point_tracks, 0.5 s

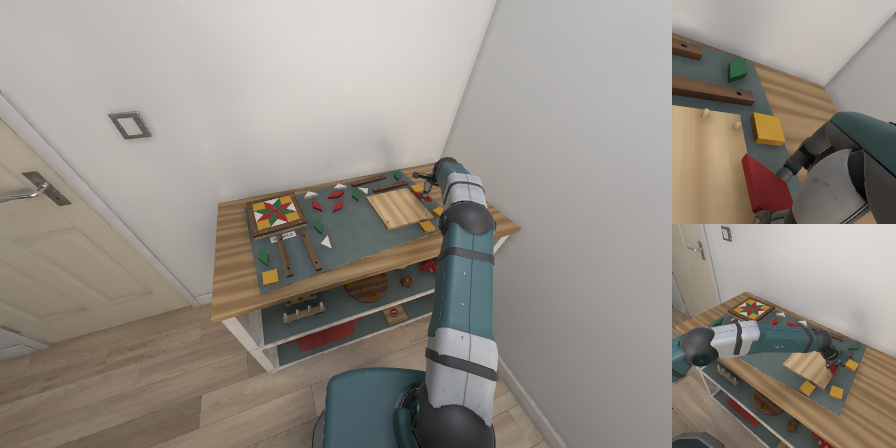R 384 -126 978, -9 67 74, 41 -65 64, 18, tips 15 23 124, 15 69 125, 6 43 69. Base. Camera 680, 0 -71 -71
0: (434.2, 171.0, 0.890)
1: (422.2, 196.7, 0.966)
2: (423.6, 191.7, 0.990)
3: (0.015, 0.023, 0.124)
4: (0.015, 0.069, 0.125)
5: (0.006, 0.043, 0.069)
base: (0.000, 0.000, 0.000)

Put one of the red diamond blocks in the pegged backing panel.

0: (421.3, 182.0, 0.866)
1: (408.1, 205.5, 0.949)
2: (409.4, 202.3, 0.963)
3: (0.015, 0.026, 0.124)
4: (0.015, 0.064, 0.125)
